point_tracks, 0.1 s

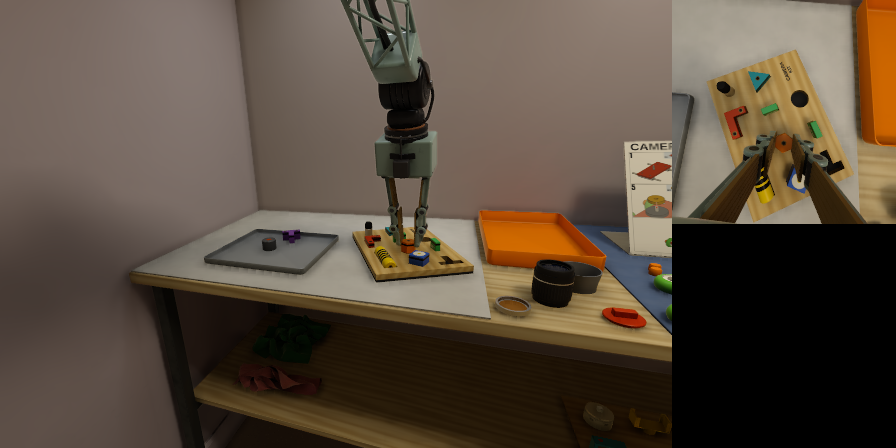R 177 26 817, 12 88 46, 92 8 -39, 30. Base. Camera 327, -4 -96 -29
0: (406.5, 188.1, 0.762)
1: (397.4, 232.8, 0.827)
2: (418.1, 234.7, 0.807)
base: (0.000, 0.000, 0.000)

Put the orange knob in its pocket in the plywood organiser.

0: (406.7, 190.8, 0.762)
1: (398.7, 235.4, 0.827)
2: (417.1, 237.1, 0.809)
